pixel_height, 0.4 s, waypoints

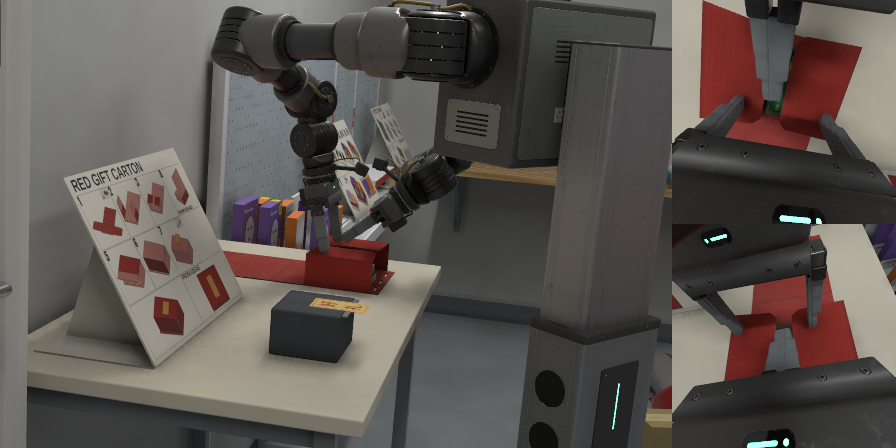R 57 416 1979, -77 64 6, 10 3 99, 0. L 21 426 1967, 23 97 -6, -22 0 -98, 106. Base. Camera 506, 1 20 98, 100 -7 0

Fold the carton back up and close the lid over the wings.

R345243071503511500501 L330240079500500500500 B500500500
